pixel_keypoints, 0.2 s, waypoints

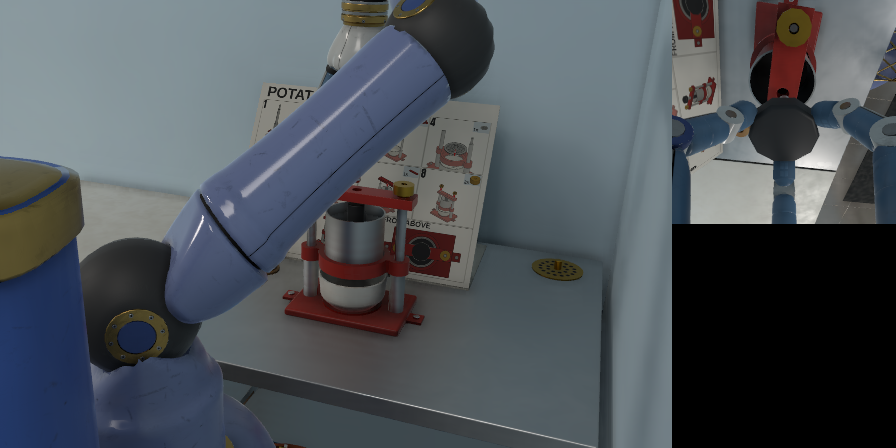R 31 -116 974, -3 93 37, -66 25 -71, 45, tips 0 -30 146, 26 16 146, -26 15 146. Base. Camera 510, 3 -93 -37

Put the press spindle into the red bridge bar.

R526241504534372498510381509t500513496i484491493m516491494 B500500500
